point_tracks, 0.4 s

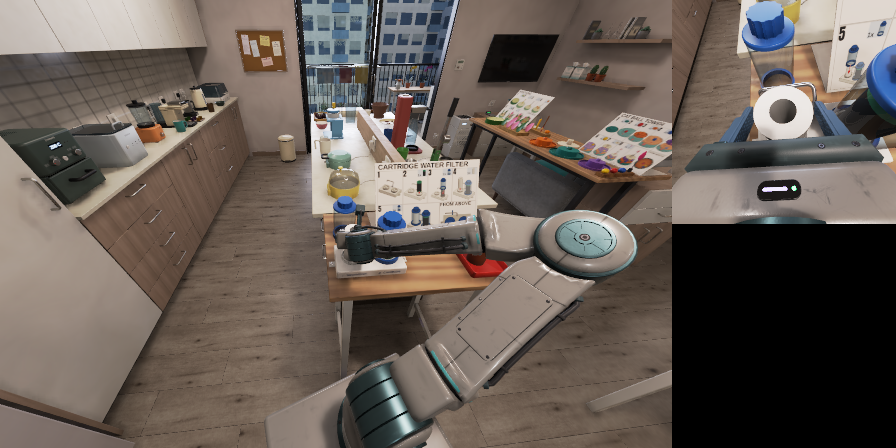R 56 42 750, -2 -4 100, 100 -2 2, 86. Base. Camera 622, 0 -78 -63
0: (355.8, 239.7, 0.630)
1: (335.7, 235.9, 0.749)
2: (367.4, 235.2, 0.751)
base: (0.000, 0.000, 0.000)

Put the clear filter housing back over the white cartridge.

0: (356.9, 232.1, 0.600)
1: (335.8, 230.3, 0.718)
2: (368.8, 229.6, 0.721)
